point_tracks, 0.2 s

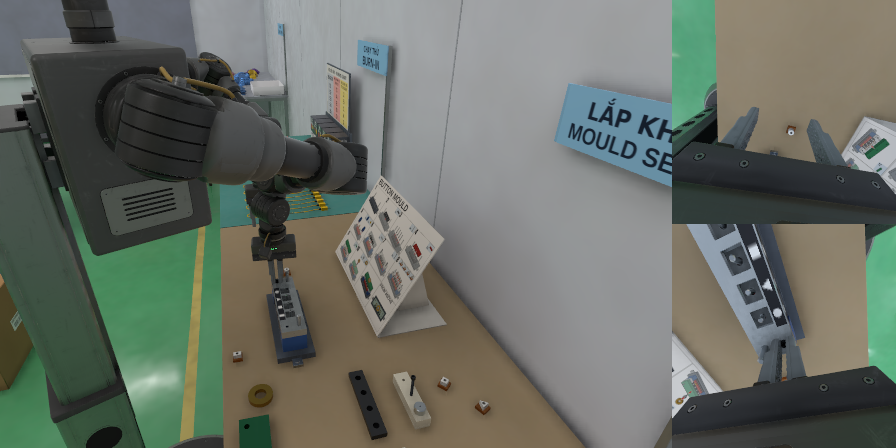R -159 145 1098, 1 88 47, -99 8 -12, 8. L -217 -9 1280, 0 89 46, 97 -12 22, 68. Base. Camera 728, 0 -89 -46
0: (272.3, 238.4, 1.041)
1: (281.1, 276.4, 1.099)
2: (270.7, 277.4, 1.096)
10: (262.6, 184.4, 1.224)
11: (279.7, 218.4, 1.290)
12: (251.5, 221.6, 1.270)
base: (0.000, 0.000, 0.000)

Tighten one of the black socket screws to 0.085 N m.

0: (272.2, 238.4, 1.041)
1: (279.2, 277.5, 1.095)
2: (272.5, 276.2, 1.101)
10: (262.6, 184.5, 1.224)
11: (279.8, 218.5, 1.289)
12: (251.6, 221.7, 1.270)
